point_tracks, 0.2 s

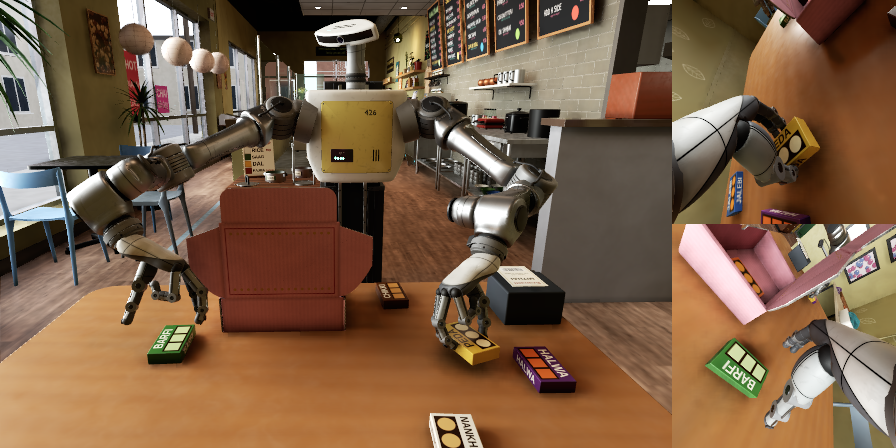R -302 162 737, 2 100 -7, 100 -1 6, 104, tips 9 -10 133, 26 112 135, 7 113 136, -11 43 71. L 233 201 750, 13 99 -4, 92 -11 37, 53, tips 13 -17 134, 26 -86 135, 7 -86 135, -11 -45 63. Base. Camera 1193, 0 -96 -28
0: (164.3, 246.8, 0.745)
1: (127.8, 315.8, 0.734)
2: (199.4, 313.9, 0.741)
3: (0.009, -0.010, 0.133)
4: (0.026, 0.112, 0.135)
5: (0.007, 0.113, 0.136)
6: (-0.011, 0.043, 0.071)
10: (454.9, 268.4, 0.755)
11: (480.8, 330.8, 0.763)
12: (447.9, 339.2, 0.737)
13: (0.013, -0.017, 0.134)
14: (0.026, -0.086, 0.135)
15: (0.007, -0.086, 0.135)
16: (-0.011, -0.045, 0.063)
base: (0.000, 0.000, 0.000)

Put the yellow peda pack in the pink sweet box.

0: (164.3, 246.6, 0.746)
1: (127.8, 315.6, 0.734)
2: (199.4, 313.6, 0.741)
3: (0.008, -0.009, 0.133)
4: (0.026, 0.113, 0.135)
5: (0.007, 0.112, 0.135)
10: (435.1, 249.5, 0.789)
11: (456.8, 310.3, 0.794)
12: (431.1, 315.9, 0.773)
13: (0.014, -0.031, 0.132)
14: (0.025, -0.078, 0.135)
15: (0.006, -0.077, 0.133)
16: (-0.011, -0.045, 0.061)
base: (0.000, 0.000, -0.001)
